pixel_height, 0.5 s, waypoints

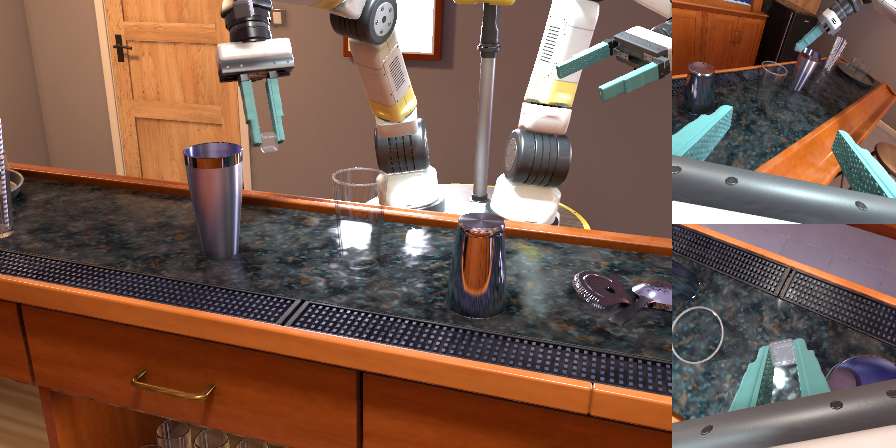R -108 277 1064, 16 89 -43, -95 3 -30, 24. L 406 220 1182, -91 34 -24, -30 -13 95, 110. Camera 484, 0 37 93, 100 1 0

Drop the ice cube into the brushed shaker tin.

R215126213502535504488 L584079264500500500500
